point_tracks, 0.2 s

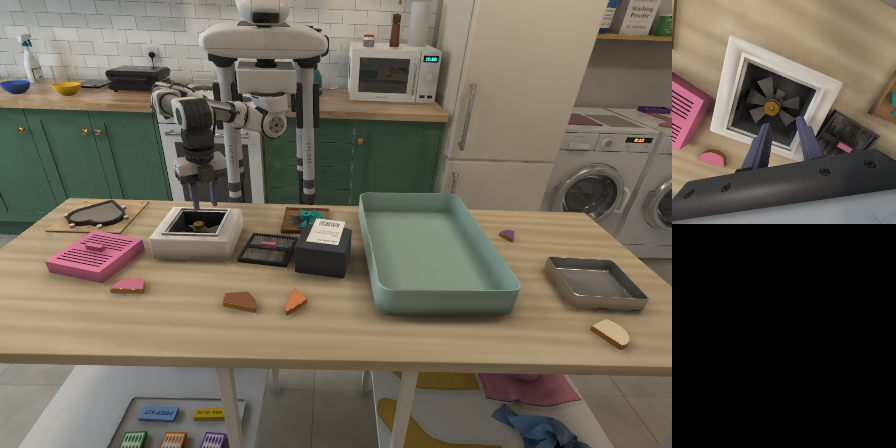R -327 -54 975, -8 83 55, 82 -26 51, 34. Base. Camera 567, 3 -87 -50
0: (199.0, 157.2, 0.909)
1: (193.3, 204.0, 0.961)
2: (214.7, 199.1, 0.989)
base: (0.000, 0.000, 0.000)

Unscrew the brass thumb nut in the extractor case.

0: (188.1, 159.1, 0.920)
1: (183.8, 205.5, 0.972)
2: (206.3, 202.8, 0.989)
